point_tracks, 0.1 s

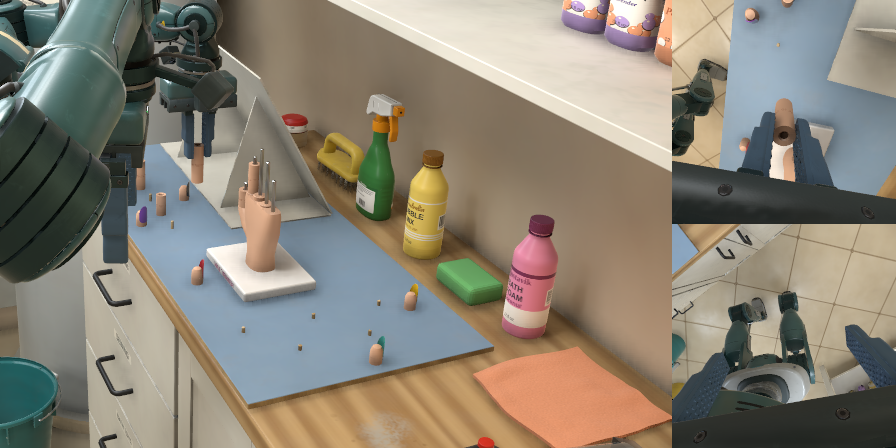R -196 -4 888, -7 90 42, 12 43 -89, 110. L -220 -119 1547, -8 90 43, 89 -14 44, 18. Base. Camera 735, 7 -90 -42
0: (117.2, 92.2, 0.837)
1: (124.7, 190.0, 0.946)
2: (114.2, 250.7, 0.830)
10: (197.8, 75.3, 1.495)
11: (208.1, 146.9, 1.555)
12: (185.2, 149.4, 1.538)
base: (0.000, 0.000, 0.000)

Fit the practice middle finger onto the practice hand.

0: (117.3, 92.2, 0.837)
1: (124.8, 190.0, 0.946)
2: (114.3, 250.8, 0.830)
10: (218.2, 50.9, 1.456)
11: (222.1, 126.1, 1.511)
12: (210.0, 127.2, 1.502)
